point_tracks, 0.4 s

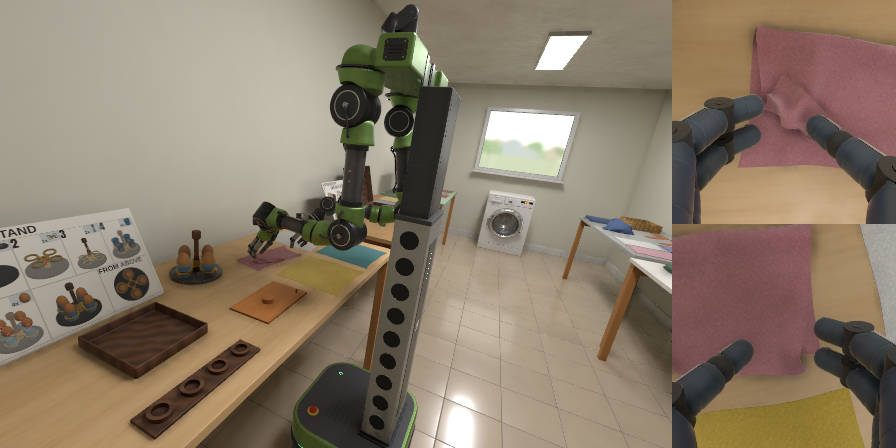R -184 94 1496, -48 73 48, 58 -14 80, 41, tips 0 -30 146, 12 29 147, -12 28 147. L -330 121 1342, -48 75 46, 52 -18 83, 30, tips 0 24 145, 12 -22 146, -12 -23 146. Base. Camera 1381, 11 -96 -26
0: (307.1, 224.3, 1.438)
1: (291.3, 244.2, 1.471)
2: (300.1, 241.8, 1.520)
3: (0.000, -0.030, 0.146)
4: (0.012, 0.029, 0.147)
5: (-0.012, 0.028, 0.147)
10: (267.6, 230.5, 1.287)
11: (261.0, 250.2, 1.362)
12: (252.5, 253.1, 1.321)
13: (0.000, 0.024, 0.145)
14: (0.012, -0.022, 0.146)
15: (-0.012, -0.023, 0.146)
base: (0.000, 0.000, 0.000)

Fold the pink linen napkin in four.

0: (300.5, 219.3, 1.443)
1: (288.6, 242.9, 1.464)
2: (298.3, 240.4, 1.515)
3: (0.000, -0.032, 0.146)
4: (0.012, 0.030, 0.147)
5: (-0.012, 0.030, 0.147)
10: (259.0, 224.1, 1.305)
11: (258.2, 248.3, 1.368)
12: (249.7, 251.1, 1.326)
